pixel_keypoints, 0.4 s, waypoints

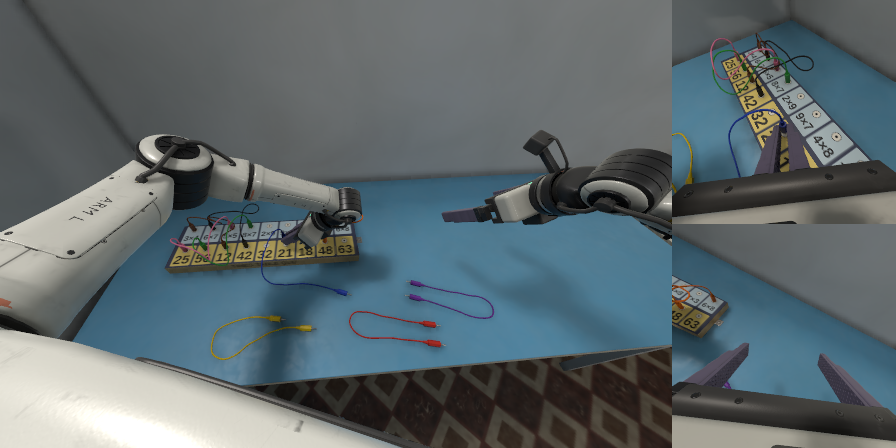R 322 -42 523, -8 3 100, 93 -36 8, 128. L -142 42 662, -64 32 70, 34 -70 63, 12. Base. Head 14 48. Camera 588, 0 -67 -74

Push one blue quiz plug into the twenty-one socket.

R682461501 L475504510454519503451526515 B500500500
